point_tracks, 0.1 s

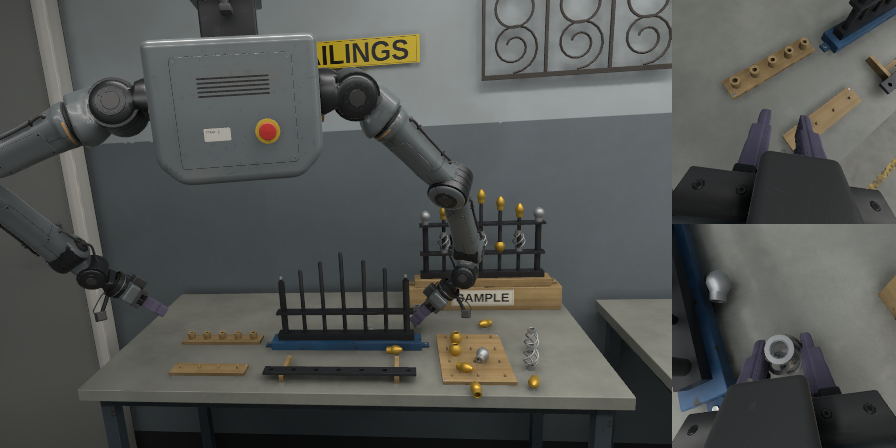R 249 286 1567, -61 66 44, 38 -24 89, 36. L -489 234 1406, 60 54 59, 62 15 -77, 29. Base. Camera 1468, -6 -97 -24
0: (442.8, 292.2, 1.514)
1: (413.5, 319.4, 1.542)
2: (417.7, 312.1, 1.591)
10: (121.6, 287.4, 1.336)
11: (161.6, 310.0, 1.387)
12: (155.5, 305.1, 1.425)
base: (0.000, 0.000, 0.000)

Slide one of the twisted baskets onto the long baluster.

0: (438.6, 280.9, 1.510)
1: (409.7, 308.3, 1.538)
2: (412.7, 302.5, 1.580)
10: (121.7, 287.5, 1.335)
11: (161.7, 310.1, 1.387)
12: (155.5, 305.2, 1.425)
